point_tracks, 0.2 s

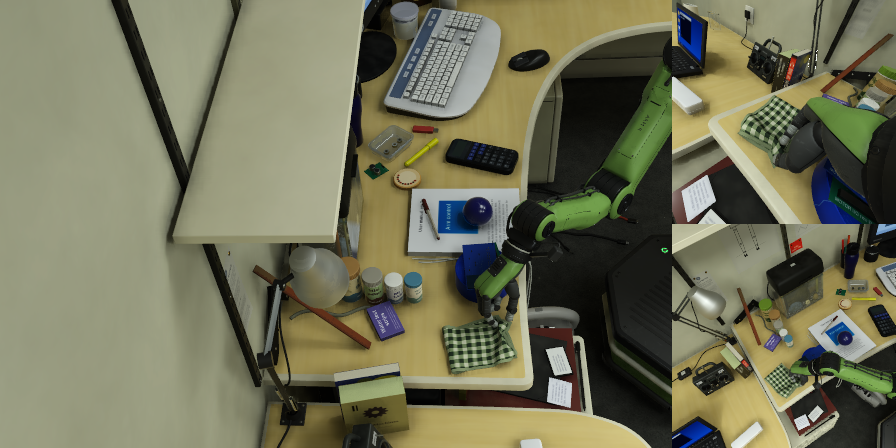R 344 198 1701, 21 85 49, -93 33 -16, 9, tips 15 30 124, 15 63 125, 6 44 74, -10 40 66. Camera 1452, -12 -66 -74
0: (493.5, 270.8, 1.643)
1: (506.3, 315.6, 1.704)
2: (493.9, 320.4, 1.699)
3: (0.015, 0.030, 0.124)
4: (0.015, 0.063, 0.125)
5: (0.006, 0.044, 0.074)
6: (-0.010, 0.040, 0.066)

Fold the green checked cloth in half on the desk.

0: (493.5, 271.2, 1.644)
1: (506.5, 315.9, 1.705)
2: (493.7, 320.7, 1.700)
3: (0.015, 0.029, 0.124)
4: (0.015, 0.064, 0.125)
6: (-0.010, 0.040, 0.067)
